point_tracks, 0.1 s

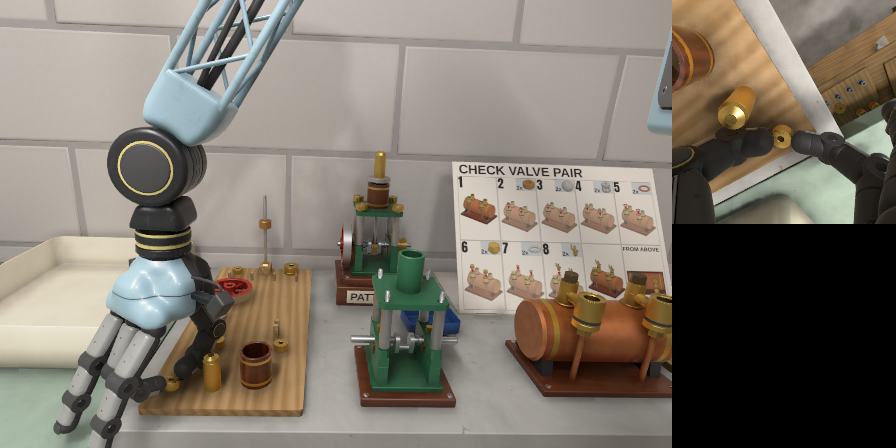R -211 201 514, -7 96 26, -55 18 -82, 15, tips 0 -22 157, 30 103 172, 0 17 160, -30 105 172. Base. Camera 376, 4 -96 -29
0: (165.1, 294.9, 0.483)
1: (180.3, 375.2, 0.528)
2: (155.8, 388.9, 0.499)
3: (0.000, -0.022, 0.157)
4: (0.030, 0.103, 0.172)
5: (0.000, 0.017, 0.160)
6: (-0.030, 0.105, 0.172)
base: (0.000, 0.000, 0.000)

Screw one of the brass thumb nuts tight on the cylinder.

0: (162.7, 261.8, 0.470)
1: (173.3, 349.6, 0.509)
2: (158.8, 356.7, 0.493)
3: (0.000, -0.019, 0.156)
4: (0.030, 0.095, 0.176)
5: (0.000, 0.011, 0.157)
6: (-0.030, 0.103, 0.173)
